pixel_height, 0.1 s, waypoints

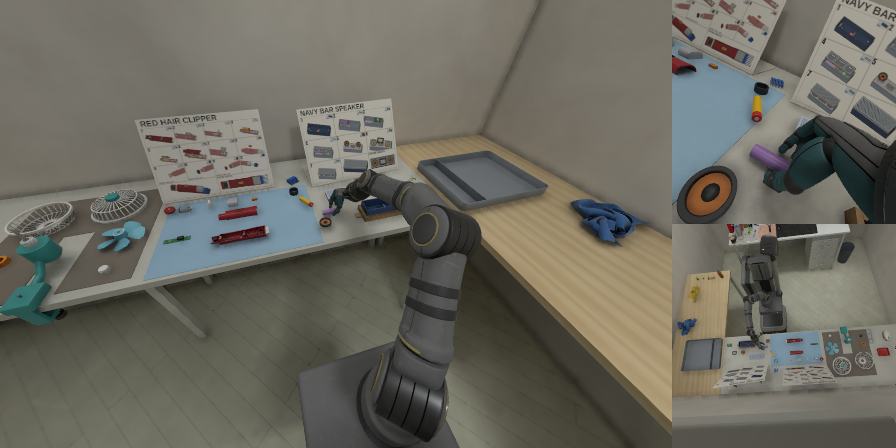R -13 531 626, -40 91 -11, -28 0 96, 18, tips 12 18 104, 13 61 105, 5 36 63. Base. Head -16 44. Camera 549, 0 70 72, 100 0 0

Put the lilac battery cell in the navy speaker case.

R331210010499500500501t500500500i500500500m500501500 B500500500 E502500
